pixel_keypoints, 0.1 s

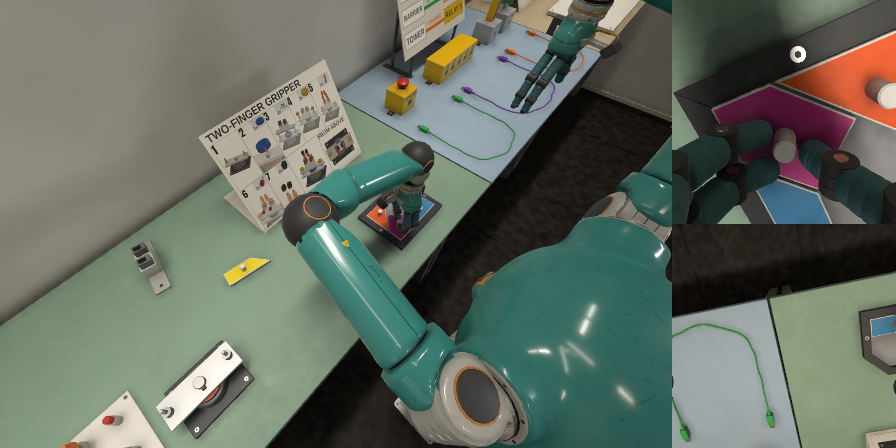R 444 -290 692, 2 54 84, -78 54 -33, 126, tips 0 -75 146, 12 74 147, -12 74 147. L 177 -8 875, 3 56 83, -36 -77 53, 13, tips 0 18 146, 12 -15 147, -12 -10 145. Base. Camera 768, -2 -54 -84

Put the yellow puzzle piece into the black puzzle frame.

R737212500 L571452499560485502567502497t500503500i500496500m500493501 B500500500
